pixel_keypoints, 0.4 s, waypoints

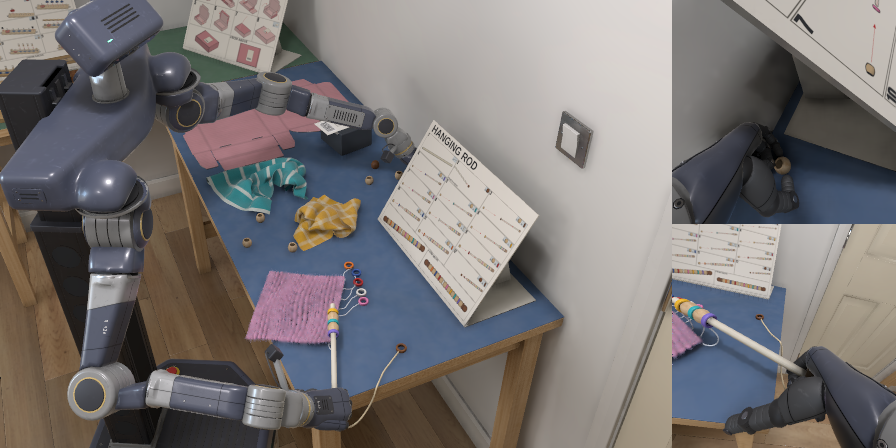R -10 368 1411, 1 44 90, 98 -17 7, 36, tips 60 -13 115, 21 42 62, 5 33 87, -10 37 59, -15 24 69. L 237 -80 1952, 2 78 63, -97 -13 20, 17, tips 17 -24 107, 17 -69 108, 7 -44 74, -10 -40 66, -22 -39 59. Base. Camera 1953, -2 -78 -63

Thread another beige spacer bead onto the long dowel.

R493755500481778500507771500t500500501i500500500m500500501r499503498l502500499 L587401500579454500590456500t501497500i501508500m500500500r500500499l500500500 B500500500
